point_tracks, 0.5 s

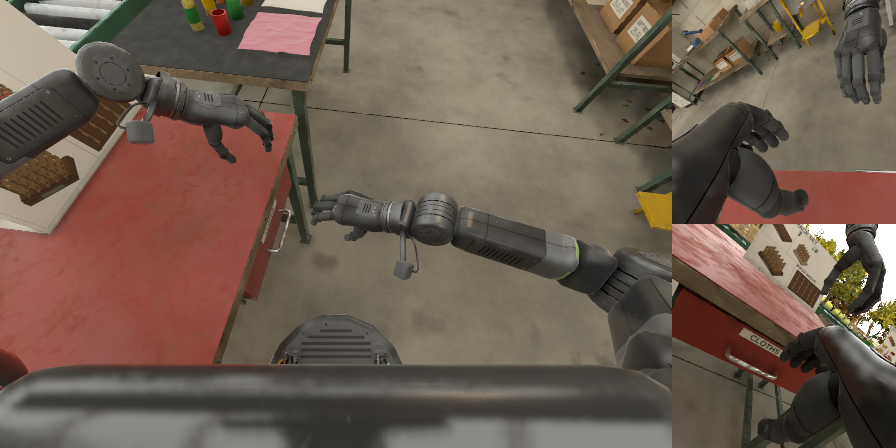R -8 10 575, -44 28 86, -84 -47 -28, 70, tips 15 4 124, 21 89 125, 4 90 125, -12 90 122, -27 90 109. L -176 -148 521, 14 42 90, -93 36 -3, 60, tips 15 -9 124, 21 -84 125, 4 -84 125, -12 -85 121, -28 -87 109. Base. Head 0 57. Camera 1310, 0 -46 -89
0: (359.2, 210.2, 0.472)
1: (348.1, 236.5, 0.588)
2: (314.0, 217.7, 0.563)
3: (0.015, 0.004, 0.124)
4: (0.021, 0.089, 0.125)
5: (0.004, 0.090, 0.125)
6: (-0.012, 0.090, 0.122)
7: (-0.027, 0.090, 0.109)
10: (214.8, 99.6, 0.413)
11: (229.0, 157.0, 0.519)
12: (266.3, 143.0, 0.522)
13: (0.015, -0.009, 0.124)
14: (0.021, -0.084, 0.125)
15: (0.004, -0.084, 0.125)
16: (-0.012, -0.085, 0.121)
17: (-0.028, -0.087, 0.109)
base: (0.000, 0.000, 0.000)
head: (0.001, 1.002)

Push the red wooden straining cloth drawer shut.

0: (372.8, 213.7, 0.455)
1: (361.4, 240.8, 0.570)
2: (326.8, 220.1, 0.551)
5: (0.004, 0.089, 0.125)
7: (-0.028, 0.092, 0.108)
10: (214.9, 99.5, 0.412)
11: (229.0, 157.0, 0.519)
12: (266.5, 143.0, 0.521)
13: (0.015, -0.010, 0.124)
head: (0.004, 1.001)
